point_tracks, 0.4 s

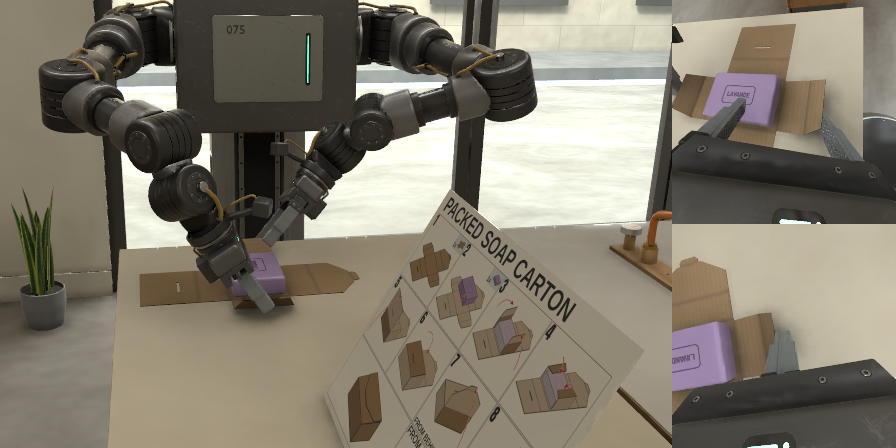R -107 117 1275, 51 77 38, 22 31 -92, 0. L -121 25 1487, -61 77 -15, -21 3 98, 102. Base. Camera 550, 2 -95 -32
0: (217.7, 240.3, 1.229)
1: (262.4, 298.9, 1.284)
2: (264.3, 304.3, 1.266)
10: (308.1, 184.3, 1.506)
11: (260.9, 237.7, 1.547)
12: (270.2, 236.9, 1.428)
base: (0.000, 0.000, 0.000)

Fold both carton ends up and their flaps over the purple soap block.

0: (215.2, 213.9, 1.245)
1: (259.5, 272.8, 1.301)
2: (261.3, 277.8, 1.282)
10: (311.7, 172.3, 1.465)
11: (262.4, 225.0, 1.512)
12: (272.4, 228.3, 1.394)
